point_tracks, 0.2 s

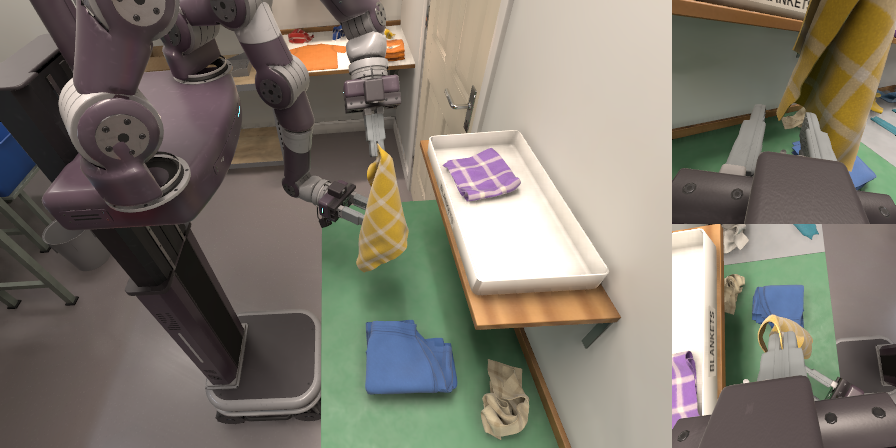R 74 -135 674, 12 98 14, -99 12 -2, 2. L 84 -20 864, 82 39 -41, -57 64 -53, 36. Base. Camera 1653, -7 -68 -73
0: (368.8, 81.0, 0.657)
1: (381.8, 148.4, 0.674)
2: (369.9, 149.8, 0.673)
10: (329.0, 195.9, 0.913)
11: (364.6, 222.1, 0.849)
12: (376.9, 207.1, 0.879)
base: (0.000, 0.000, 0.000)

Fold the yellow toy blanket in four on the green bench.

0: (368.8, 80.9, 0.657)
1: (381.3, 148.4, 0.674)
2: (370.2, 149.7, 0.674)
10: (328.9, 195.8, 0.914)
11: (364.4, 222.1, 0.850)
12: (376.8, 207.1, 0.879)
